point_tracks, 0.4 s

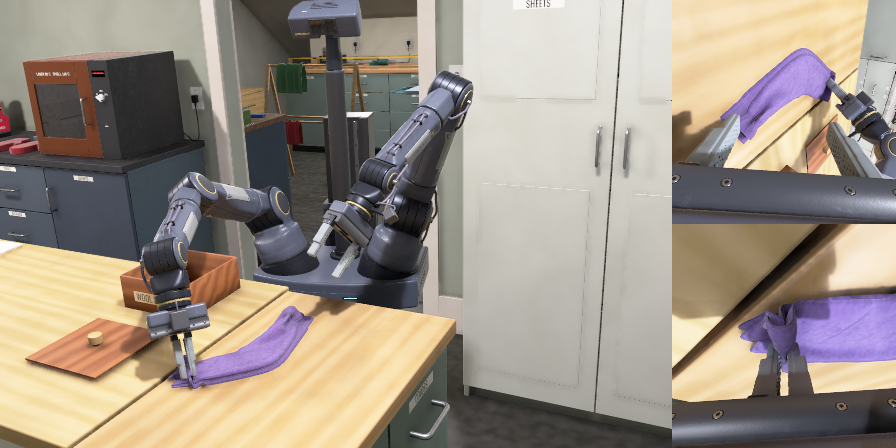R -280 279 1292, 23 96 -14, 92 -17 35, 6. L -20 80 1449, -51 83 -24, -54 -52 -66, 85. Base. Camera 671, -6 -95 -31
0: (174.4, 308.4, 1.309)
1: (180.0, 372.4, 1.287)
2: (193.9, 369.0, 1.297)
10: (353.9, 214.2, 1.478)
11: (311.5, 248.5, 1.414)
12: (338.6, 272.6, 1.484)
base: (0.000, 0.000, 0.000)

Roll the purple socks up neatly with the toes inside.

0: (176.3, 301.8, 1.310)
1: (182.2, 365.6, 1.289)
2: (195.6, 362.3, 1.298)
10: (356.3, 219.1, 1.481)
11: (304.5, 242.5, 1.430)
12: (336.1, 276.2, 1.466)
